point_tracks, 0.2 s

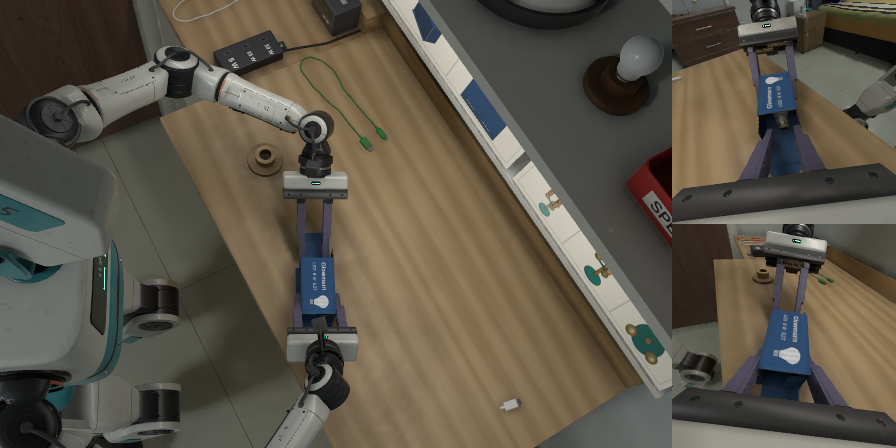R -38 157 1392, -9 -47 88, 99 1 11, 68. L -48 57 1425, -4 96 29, -99 -1 -11, 36. Base. Camera 1373, 10 -37 -92
0: (320.3, 336.4, 1.286)
1: (294.5, 300.3, 1.387)
2: (337.7, 300.1, 1.396)
10: (313.7, 194.5, 1.390)
11: (298.6, 250.4, 1.422)
12: (325.6, 250.4, 1.428)
base: (0.000, 0.000, 0.000)

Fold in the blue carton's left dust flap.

0: (320.3, 336.6, 1.287)
1: (296.0, 300.6, 1.388)
2: (336.1, 300.5, 1.397)
10: (311.3, 187.0, 1.392)
11: (288.8, 242.6, 1.423)
12: (329.3, 243.1, 1.432)
